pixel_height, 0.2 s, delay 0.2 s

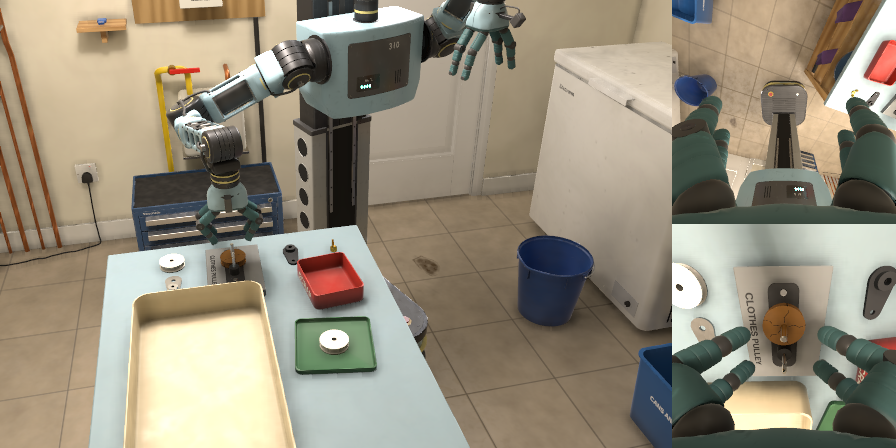R -228 770 1225, 0 100 0, 98 0 20, 56, tips 19 -36 118, 19 36 119, -19 36 118, -19 -37 119. L 311 438 1377, 0 100 0, -84 0 -54, 112, tips 19 66 131, 19 -66 131, -19 -66 131, -19 66 131. Base. Camera 859, 0 52 86, 100 0 0

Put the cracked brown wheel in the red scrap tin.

R232256037500500500501t500500500i500500500m500500500r500501500 L482065421500500500500 B500500500
